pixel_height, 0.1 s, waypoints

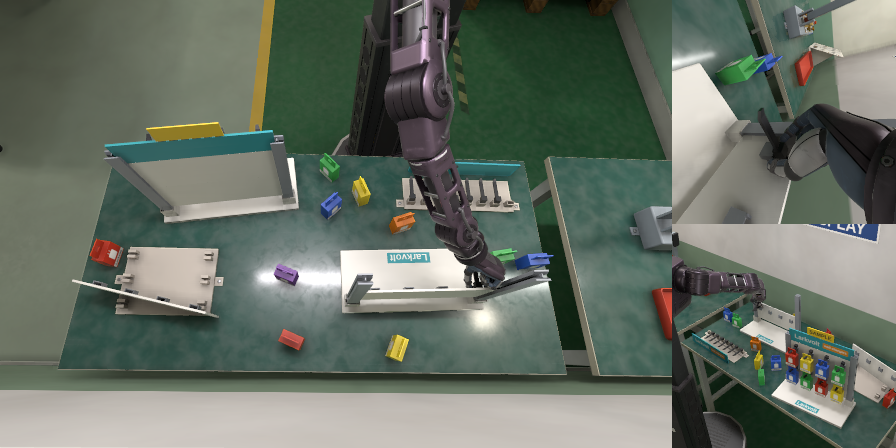R 358 771 139, 2 85 -53, 100 -1 2, 16, tips 13 19 104, 13 59 104, 6 37 56, -8 34 51, -18 33 46. Base. Camera 920, 4 94 34, 100 -4 0

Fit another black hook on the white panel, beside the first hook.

R479281159500500500499t500501501i500499500m500500505r500498503l500500501 B500501500
